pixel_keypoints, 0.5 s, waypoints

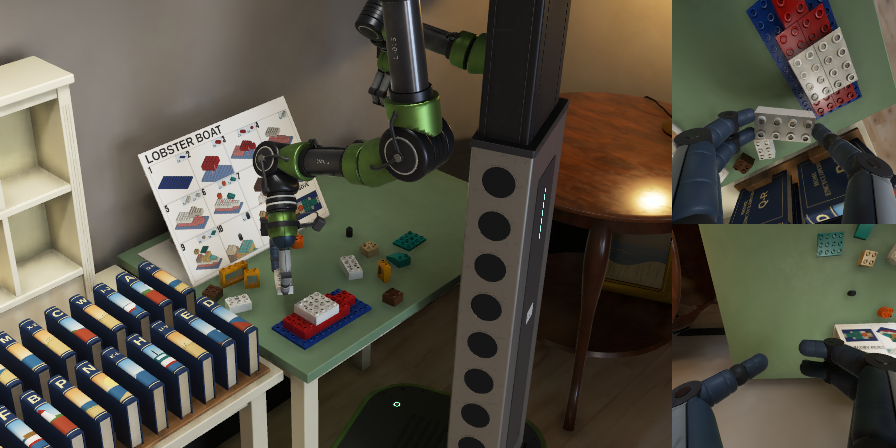R 132 -281 2360, 0 86 52, -64 39 -66, 30, tips 0 -24 130, 12 23 131, -12 23 131. L -106 104 2035, -2 85 52, 15 52 -84, 59, tips 0 38 145, 12 -38 147, -12 -38 146. Base. Camera 1967, 1 -86 -51

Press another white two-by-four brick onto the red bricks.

R557246500563313501548325499t500500500i500500500m500500500 L460523474470611481449589469t500491499i500507499m500507499 B500500500
